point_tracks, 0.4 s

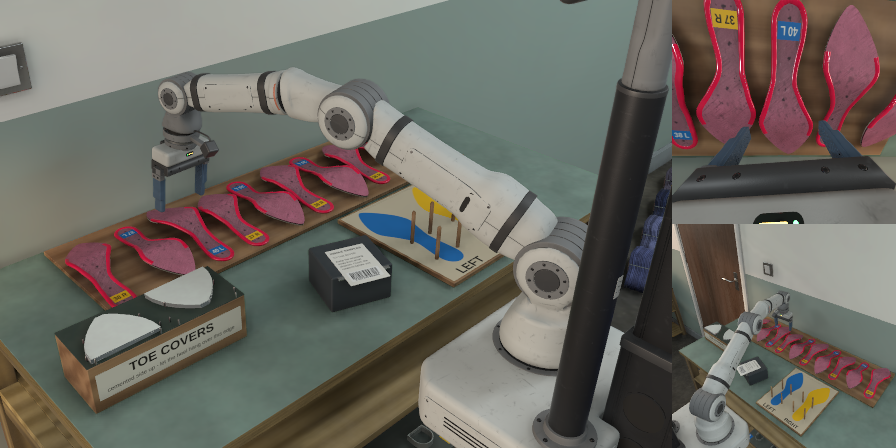R -316 -56 1542, -12 85 52, -61 35 -71, 95. Base. Camera 833, 1 -86 -51
0: (180.3, 142.3, 1.481)
1: (200.3, 186.8, 1.583)
2: (157.5, 204.9, 1.501)
base: (0.000, 0.000, 0.000)

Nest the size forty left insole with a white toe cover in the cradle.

0: (177.8, 159.3, 1.497)
1: (197.9, 202.3, 1.600)
2: (155.4, 221.1, 1.518)
